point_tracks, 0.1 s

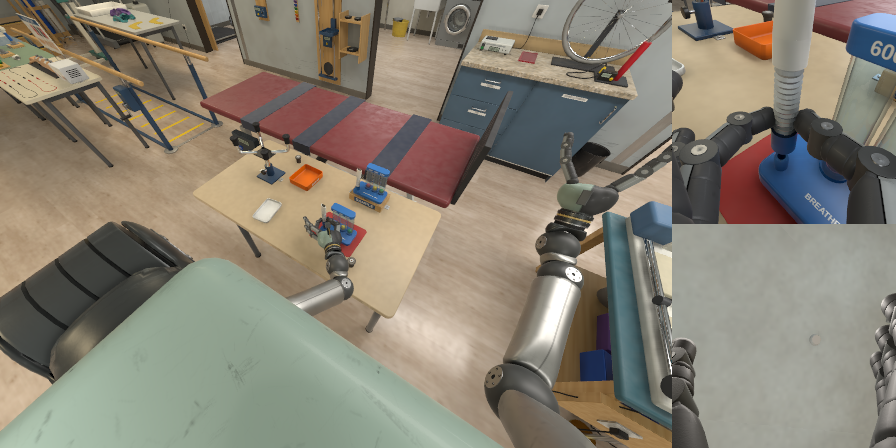R 583 -163 469, 24 -93 -27, -63 -37 68, 126, tips 0 -75 145, 23 74 147, 0 74 147, -23 74 147. L -47 -14 918, -22 -67 71, 97 -16 16, 10, tips 0 16 144, 23 -76 146, 0 -12 147, -23 -76 146. Base. Head 32 53. Camera 1590, 0 -59 -80
0: (581.8, 200.2, 0.502)
1: (670.8, 150.4, 0.420)
2: (566.5, 141.2, 0.519)
3: (0.000, -0.075, 0.145)
4: (0.023, 0.074, 0.147)
5: (0.000, 0.074, 0.147)
6: (-0.023, 0.074, 0.147)
10: (329.5, 240.8, 0.833)
11: (327.1, 219.0, 0.920)
12: (319.8, 220.2, 0.916)
13: (0.000, 0.016, 0.144)
14: (0.023, -0.076, 0.146)
15: (0.000, -0.012, 0.147)
16: (-0.023, -0.076, 0.146)
base: (0.000, 0.000, 0.000)
head: (0.559, 0.933)

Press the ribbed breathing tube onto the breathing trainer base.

0: (581.7, 200.1, 0.503)
1: (670.6, 150.3, 0.420)
2: (566.4, 141.2, 0.520)
10: (329.6, 240.8, 0.834)
11: (326.0, 219.2, 0.921)
12: (321.1, 220.0, 0.917)
13: (0.000, -0.001, 0.137)
14: (0.023, -0.076, 0.145)
15: (0.000, 0.017, 0.129)
16: (-0.023, -0.076, 0.145)
head: (0.558, 0.933)
